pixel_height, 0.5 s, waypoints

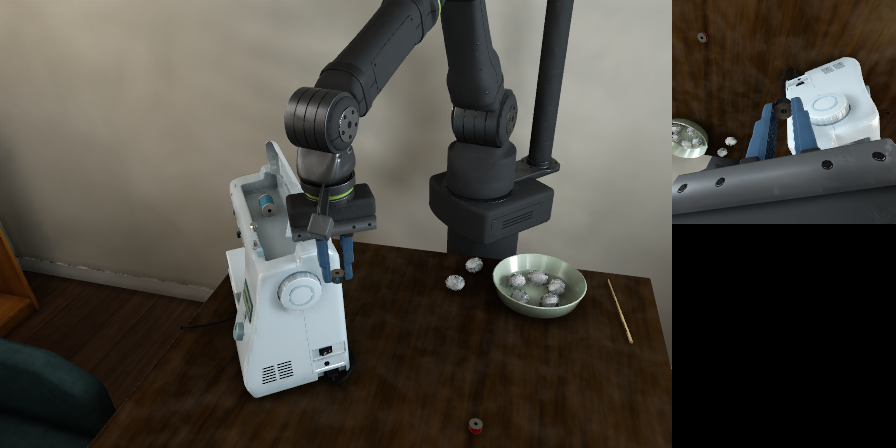R -36 450 597, 0 100 0, -99 0 -17, 18. Camera 726, -4 53 85, 100 8 0

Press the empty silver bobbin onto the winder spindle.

R269223345500489500482
